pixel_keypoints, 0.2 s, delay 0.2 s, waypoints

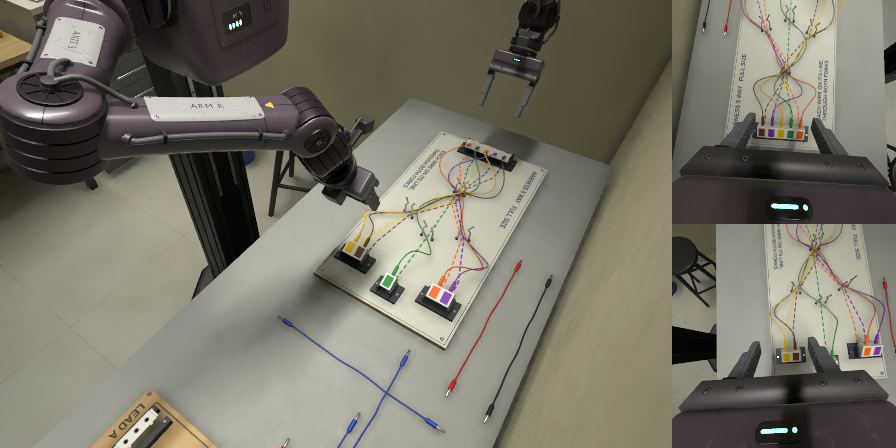R 42 -54 851, 30 29 91, 82 42 -40, 67. L 396 -284 1059, -28 89 36, -82 -42 40, 80. Base. Camera 772, -1 -68 -74

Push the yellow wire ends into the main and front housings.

R503421501499443504542473498 L683249500642315501682333501 B500500500
